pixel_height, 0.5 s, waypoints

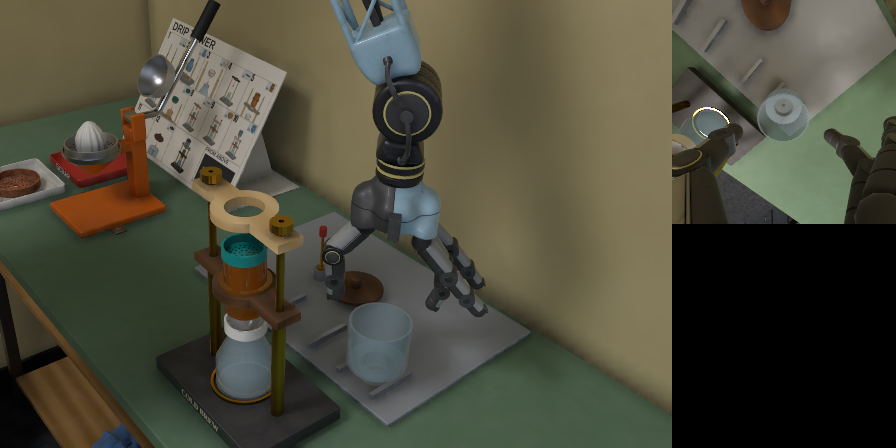R 102 609 850, -1 100 0, 100 1 -9, 111, tips 0 -68 176, 30 124 157, 0 66 178, -30 123 159. Base. Camera 771, 3 51 86, 100 -6 0

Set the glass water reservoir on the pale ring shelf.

R383297149500500500494t500503500i500500500m500499500r500502498 B500500500
